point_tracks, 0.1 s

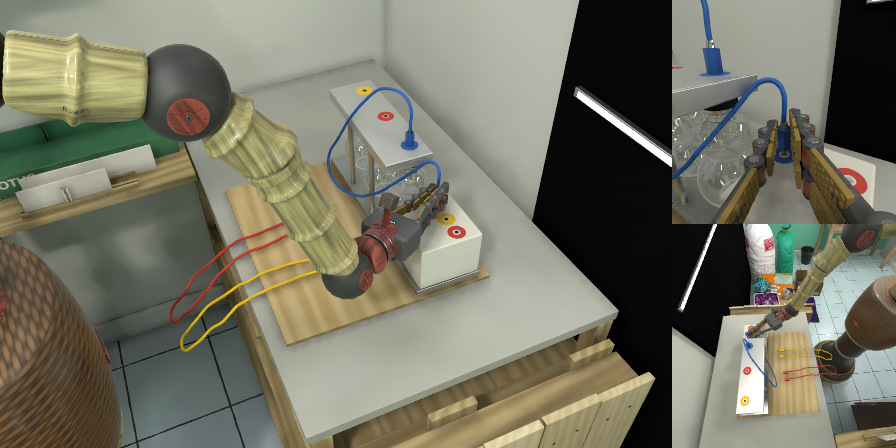R 186 -56 1178, 61 -49 62, 79 35 -50, 13. Camera 1773, -6 -73 -68
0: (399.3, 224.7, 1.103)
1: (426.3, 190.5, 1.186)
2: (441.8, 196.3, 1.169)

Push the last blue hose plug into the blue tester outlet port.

0: (398.7, 230.1, 1.111)
1: (428.7, 197.0, 1.191)
2: (437.9, 200.5, 1.181)
